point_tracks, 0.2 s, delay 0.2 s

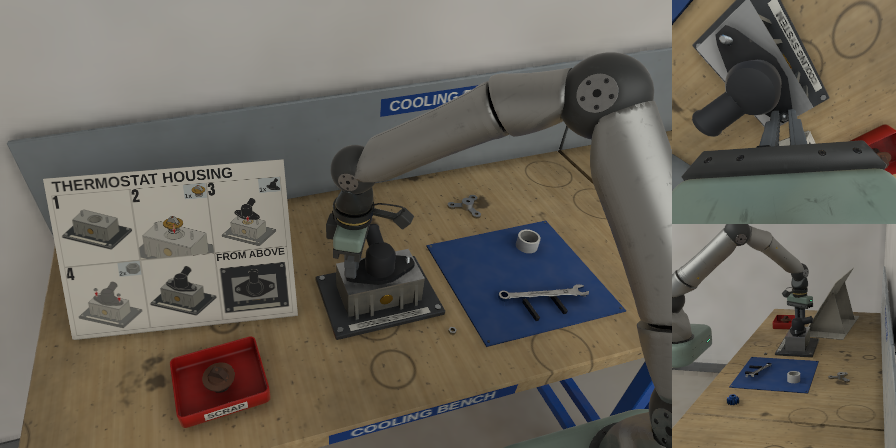R 29 81 980, 0 75 66, -22 65 -73, 12. Camera 1657, -1 -75 -66
0: (352.3, 217.8, 0.900)
1: (352.5, 260.5, 0.992)
2: (349.0, 272.7, 0.968)

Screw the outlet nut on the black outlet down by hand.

0: (351.4, 217.9, 0.900)
1: (355.5, 264.8, 0.983)
2: (345.8, 268.2, 0.977)
